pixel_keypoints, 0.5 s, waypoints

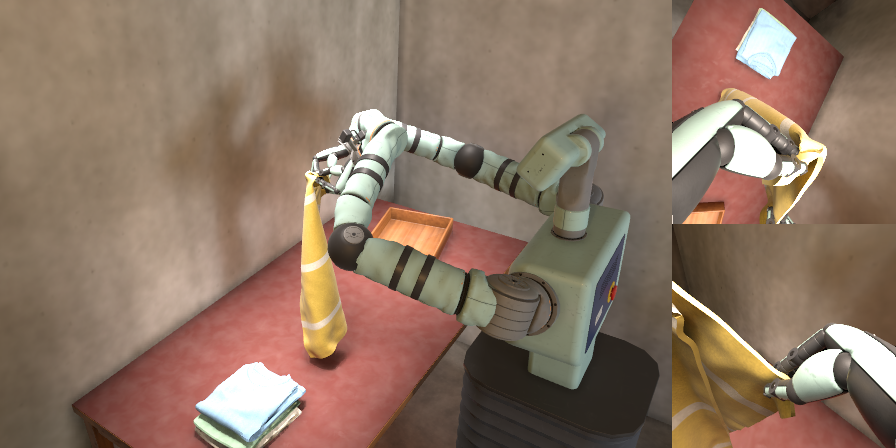R -40 -104 1572, -17 98 -12, -97 -15 19, 0, tips 13 32 106, 19 42 105, 4 42 106. L -39 -106 1413, -76 -11 64, 7 -99 -8, 0, tips 15 -29 106, 18 -42 106, 3 -38 104. Base. Camera 1151, -2 -87 -50

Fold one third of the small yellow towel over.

R492371500487439501480437501t502523491i497486493m500493497 L521436499483425500482438500t501473490i497515493m501504498 B500500500
